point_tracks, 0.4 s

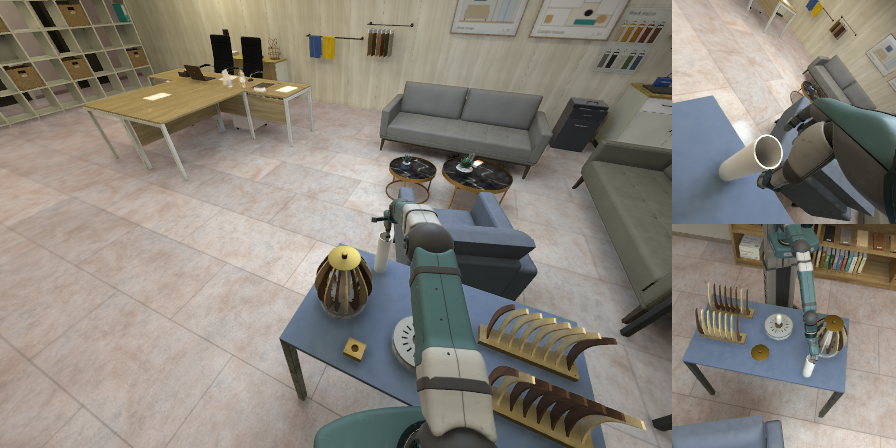R 216 30 1109, 0 75 66, 9 -65 75, 53, tips 15 0 124, 15 93 125, 6 43 74. Base. Camera 1820, 0 -75 -66
0: (389.4, 207.6, 1.031)
1: (386.0, 235.8, 1.082)
2: (385.0, 224.3, 1.137)
3: (0.015, 0.000, 0.124)
4: (0.015, 0.093, 0.125)
5: (0.006, 0.043, 0.074)
base: (0.000, 0.000, 0.000)

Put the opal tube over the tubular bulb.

0: (388.9, 208.9, 1.038)
1: (385.5, 236.7, 1.091)
2: (384.5, 225.1, 1.145)
3: (0.015, 0.001, 0.124)
